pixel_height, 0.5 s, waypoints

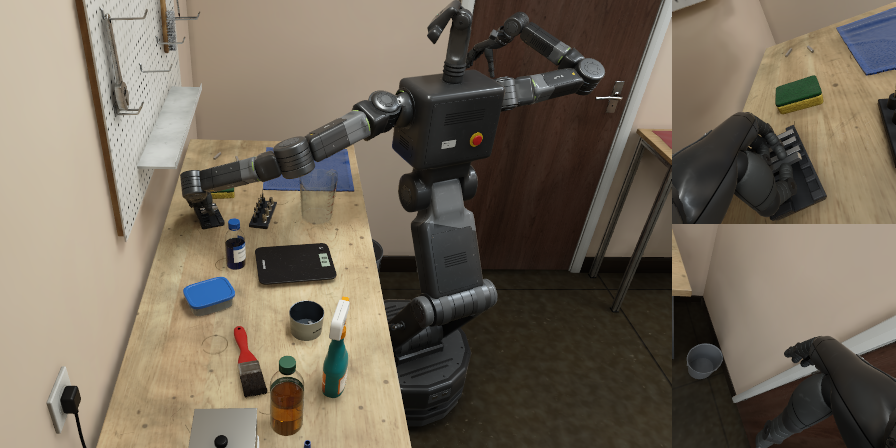R 585 766 2214, 0 100 1, -67 0 74, 96, tips 15 -12 123, 21 106 124, 4 106 125, -13 107 122, -28 104 102. L -340 1059 1605, 23 96 17, 41 7 -91, 0, tips 18 -34 106, 19 -54 108, 6 -44 64, -10 -42 57, -22 -41 52. Base. Camera 1242, 3 56 83, 100 -5 0

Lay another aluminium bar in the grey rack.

R478069477500500500500t500500500r500500500 L209211180501487499500t500497499i500504498m500500500r500500500l500500500 B500500500
